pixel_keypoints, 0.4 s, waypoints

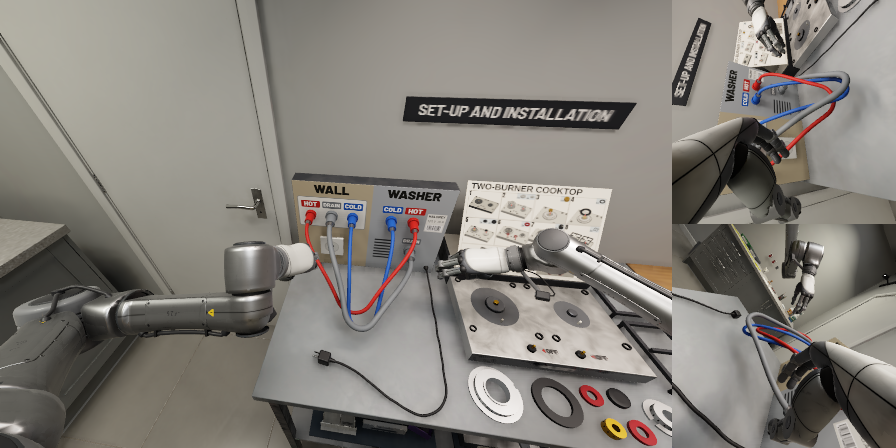R 331 147 709, -26 44 86, -96 -24 -16, 50, tips 13 17 134, 26 84 135, 7 84 135, -11 43 71. L -111 118 628, -35 31 88, -86 28 -44, 57, tips 13 -14 134, 25 -87 136, 7 -87 135, -11 -43 71. Base. Camera 1591, 0 -78 -62

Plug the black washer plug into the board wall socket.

R680590328654608360626606354t500500500i500500500m500500500r500500500 L501665512459676461476644486t500499500i500500500m500500500r500500500 B500500500
